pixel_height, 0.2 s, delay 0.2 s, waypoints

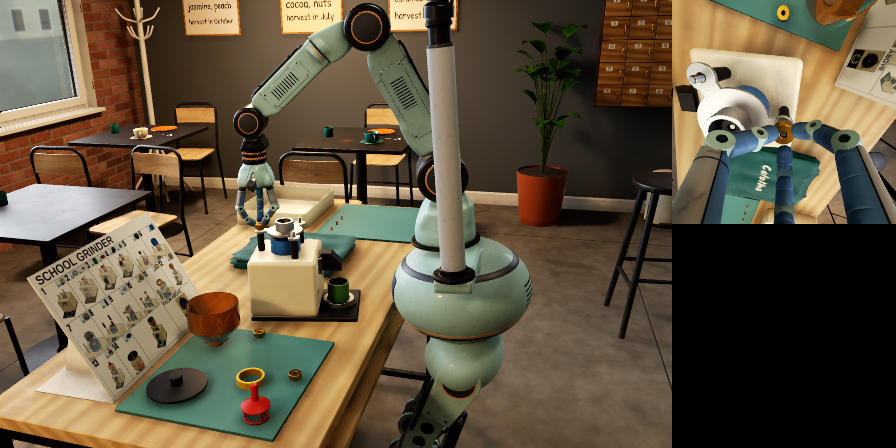R -209 496 1482, 0 100 1, -87 0 49, 19, tips 0 -16 144, 17 8 145, -15 9 145. Base. Camera 738, -1 33 94, 100 3 0

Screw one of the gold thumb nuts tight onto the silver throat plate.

R258219241500500500517t500488504i505505502m494503502 B500500500
